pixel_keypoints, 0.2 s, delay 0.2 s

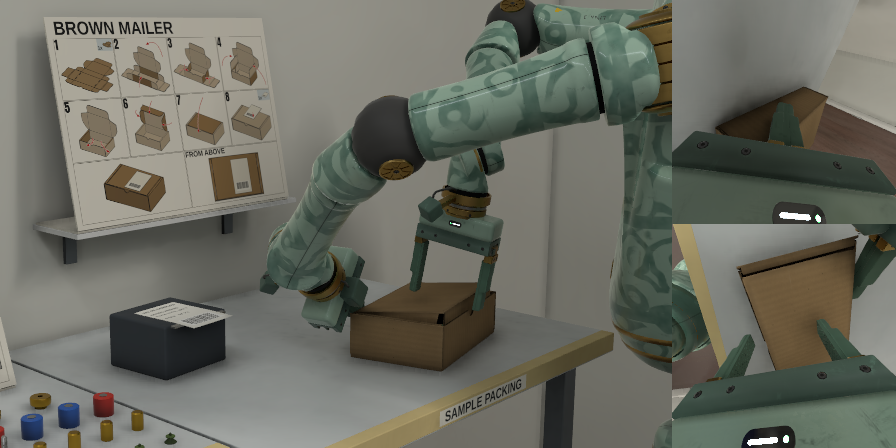R 160 98 1564, -16 95 26, -88 -26 41, 88. L 37 133 1608, 43 44 79, 31 -89 33, 0. Base. Camera 1280, 1 -98 -19

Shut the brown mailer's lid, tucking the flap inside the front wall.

R619483491638618491569586491 L489585500 B500500500
